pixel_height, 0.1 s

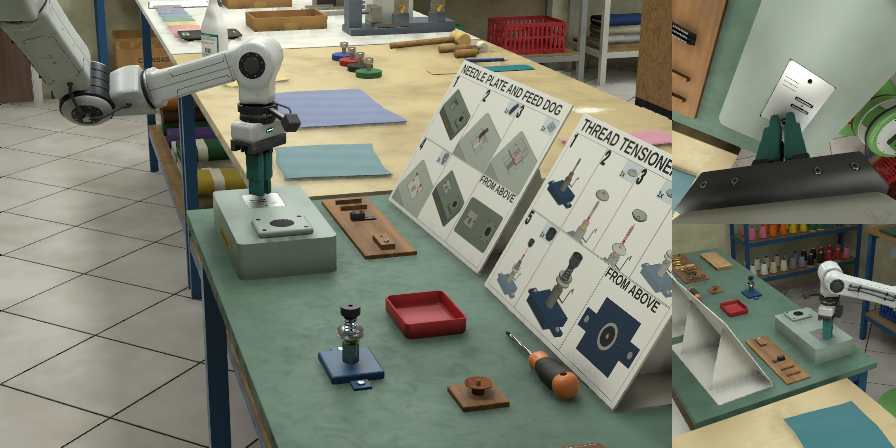R -139 563 1902, 0 100 0, -59 0 -81, 8. Camera 638, 0 32 95, 100 1 0

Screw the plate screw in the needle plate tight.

R259186075501503501492
